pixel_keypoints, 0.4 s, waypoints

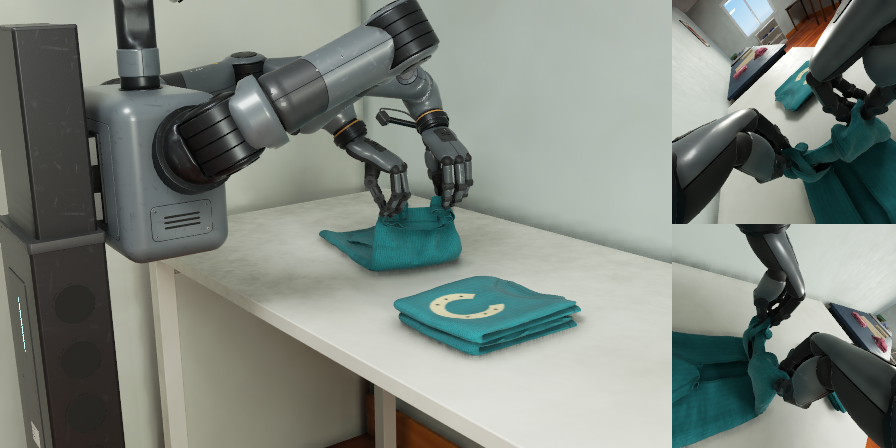R 92 -31 1645, 2 97 25, 94 7 -34, 1, tips 19 43 121, 25 60 125, 6 60 125, -13 52 121. L 206 -49 1692, 5 97 22, -45 -17 87, 0, tips 16 -44 121, 25 -61 126, 6 -56 125, -13 -50 121. Base. Camera 507, -3 -97 -25

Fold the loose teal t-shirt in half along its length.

R538382533533474533541475534t504530483i498474488m500486494r500500500 L589371537590460533596463533t506469483i498527488m500513494r500500500 B500500500
